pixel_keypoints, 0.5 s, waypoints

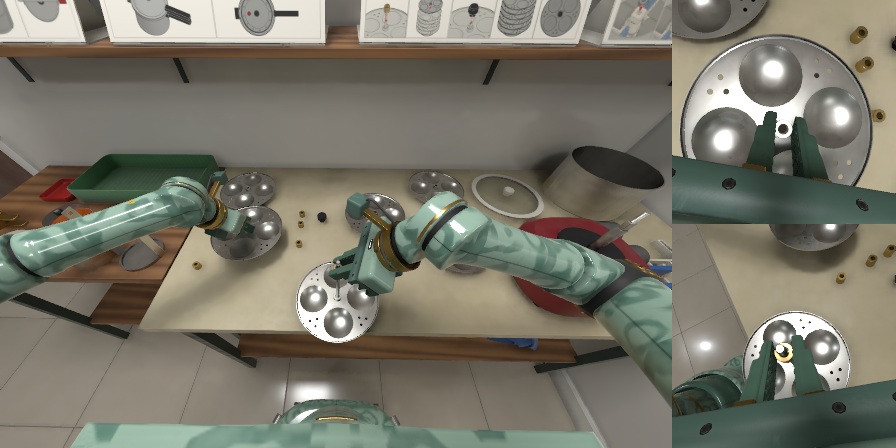R 5 81 414, -60 35 72, 29 -74 61, 17. L -244 9 607, 18 23 96, 93 29 -24, 16. Base. Camera 542, 0 -64 -77

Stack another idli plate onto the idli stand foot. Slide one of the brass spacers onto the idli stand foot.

R542581698501601675503588646 L379486499413505503406501496 B500500500
